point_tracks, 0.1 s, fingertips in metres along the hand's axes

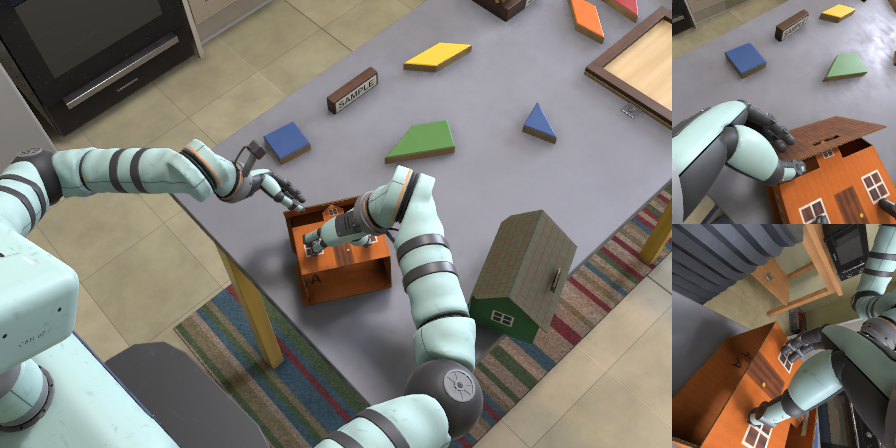R 7 35 1149, 2 27 96, -99 12 -1, 71, tips 13 -2 105, 19 81 105, 4 81 105. L -63 -34 1184, 80 52 30, 9 39 -92, 21, tips 13 -23 104, 18 -56 106, 3 -57 106. Base. Camera 1115, -7 -53 -85
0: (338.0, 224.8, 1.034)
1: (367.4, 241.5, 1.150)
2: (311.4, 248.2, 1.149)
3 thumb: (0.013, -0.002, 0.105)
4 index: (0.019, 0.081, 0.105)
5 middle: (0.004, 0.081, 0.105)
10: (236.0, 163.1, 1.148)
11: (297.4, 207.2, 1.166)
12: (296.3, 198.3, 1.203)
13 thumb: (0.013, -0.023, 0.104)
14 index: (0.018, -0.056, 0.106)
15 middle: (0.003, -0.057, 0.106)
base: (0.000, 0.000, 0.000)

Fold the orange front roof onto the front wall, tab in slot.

0: (337.9, 226.6, 1.039)
1: (363.6, 243.2, 1.154)
2: (317.3, 248.9, 1.155)
3 thumb: (0.013, 0.000, 0.105)
4 index: (0.017, 0.077, 0.106)
5 middle: (0.004, 0.080, 0.105)
10: (241.2, 155.5, 1.149)
11: (299.5, 203.5, 1.167)
12: (298.6, 195.5, 1.203)
13 thumb: (0.012, -0.023, 0.105)
15 middle: (0.002, -0.055, 0.107)
